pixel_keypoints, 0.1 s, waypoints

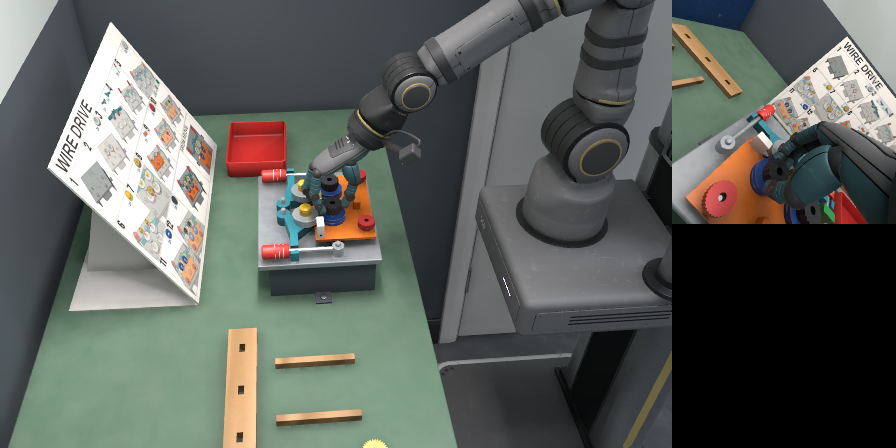R -4 -32 1019, 1 75 66, -99 9 -9, 21, tips 13 23 104, 21 57 106, 5 57 105. Base. Camera 1583, 0 -76 -66

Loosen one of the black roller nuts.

R496368500504462503489472496t502520493i498487496m500491497 B499500500
